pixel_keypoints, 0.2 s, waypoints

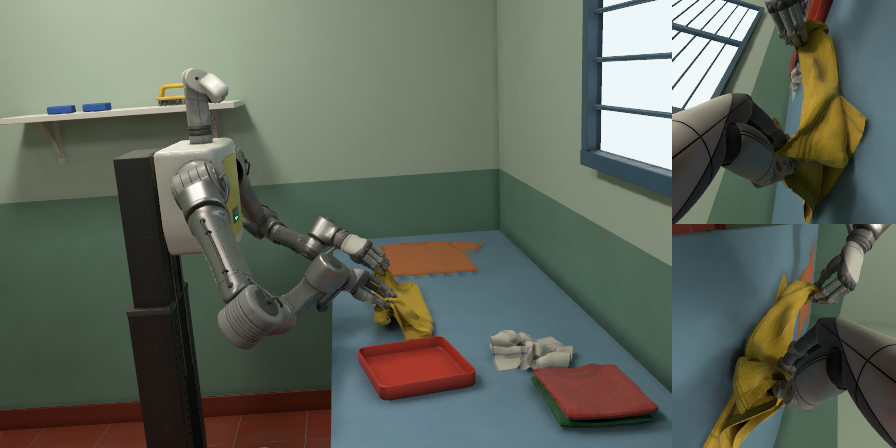R 137 214 1766, 85 52 12, 0 -22 98, 0, tips 18 45 133, 25 61 135, 6 61 135, -11 56 132. L 140 146 2055, 76 64 15, -32 16 94, 0, tips 18 -45 133, 24 -61 135, 6 -61 135, -11 -56 131. Base. Camera 1482, -7 -97 -22

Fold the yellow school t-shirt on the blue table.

R506591502544628502544623502t500511496i499492497m500496498r500501500 L510539501537576504541576499t501487495i499509497m500503498r500500500 B500500500
